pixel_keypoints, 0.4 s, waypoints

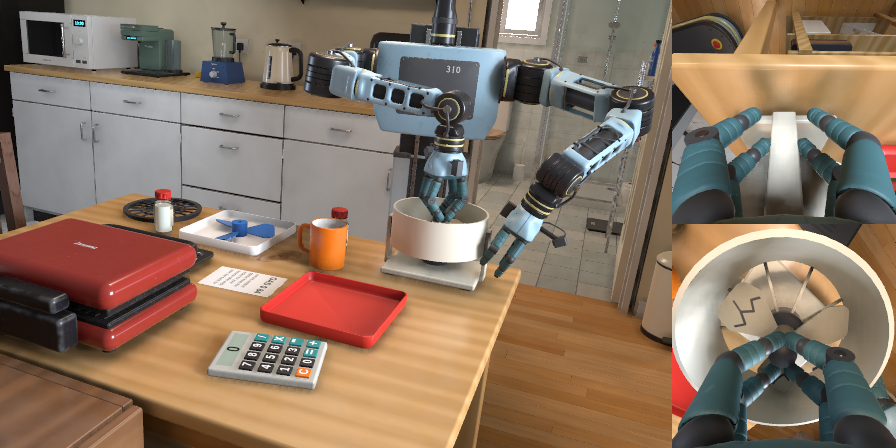R 222 -23 1313, -6 95 30, 94 -5 33, 0, tips 20 -5 129, 19 7 130, -19 7 130, -19 -11 130. L 331 78 1296, -46 78 43, -39 26 -88, 45, tips 19 31 131, 19 -30 131, -19 -21 131, -19 21 131. Base. Camera 498, 6 -95 -30

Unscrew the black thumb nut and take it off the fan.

R609399499603484493602480503t499507496i500486493m500487493r500513494 L691488500655563498660548502t500500500i500499500m500521492r500479492 B500500500
